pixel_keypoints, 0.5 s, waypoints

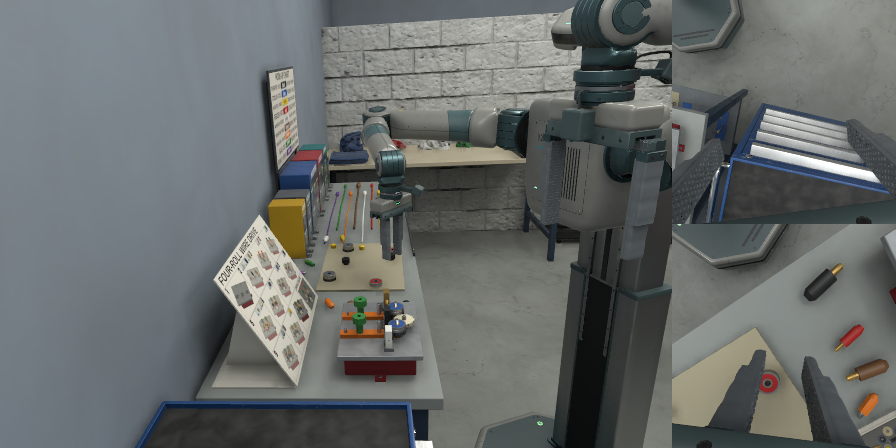R 160 82 1403, 5 95 32, -71 26 -65, 38. L 328 8 640, 5 94 33, 30 30 -90, 128. Base. Camera 684, -5 -94 -33

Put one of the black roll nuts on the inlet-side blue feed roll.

R553468636553516636553525629 L758370502795536501709483501 B500500500
